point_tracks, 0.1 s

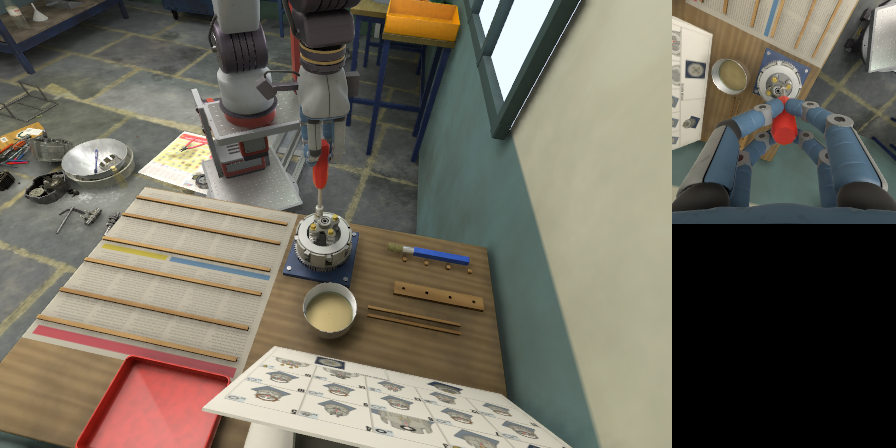R -25 -118 544, -5 64 77, -24 -75 62, 1, tips 19 -8 146, 18 9 146, -18 7 146, -18 -7 146. Camera 626, 5 -63 -77
0: (321.1, 84.8, 0.452)
1: (321.4, 157.4, 0.538)
2: (318.8, 149.9, 0.550)
3: (0.019, -0.008, 0.146)
4: (0.018, 0.009, 0.146)
5: (-0.018, 0.007, 0.146)
6: (-0.018, -0.007, 0.146)

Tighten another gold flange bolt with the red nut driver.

0: (317.6, 85.0, 0.459)
1: (318.3, 156.4, 0.545)
2: (315.9, 149.2, 0.557)
3: (0.019, -0.007, 0.146)
4: (0.018, 0.009, 0.145)
5: (-0.018, 0.006, 0.145)
6: (-0.018, -0.006, 0.145)
